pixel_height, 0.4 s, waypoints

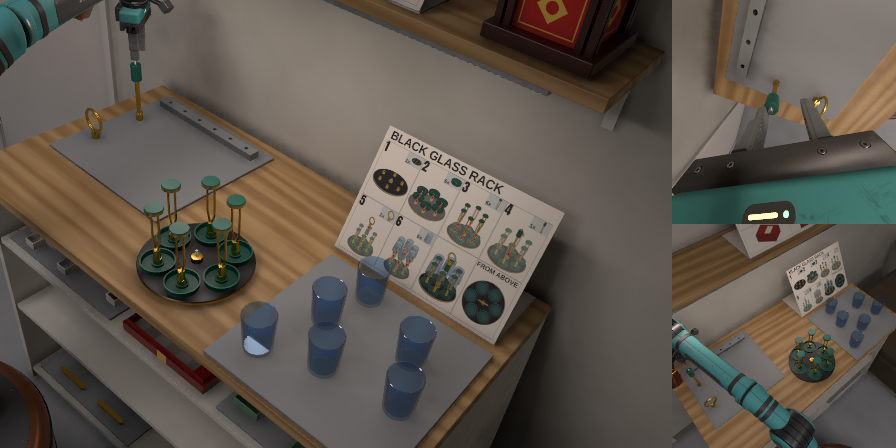R -408 838 1645, 0 100 0, -5 0 -100, 46. Base. Camera 1064, 7 63 77, 99 -11 0

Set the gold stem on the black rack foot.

R133052202501492499500 B500500500
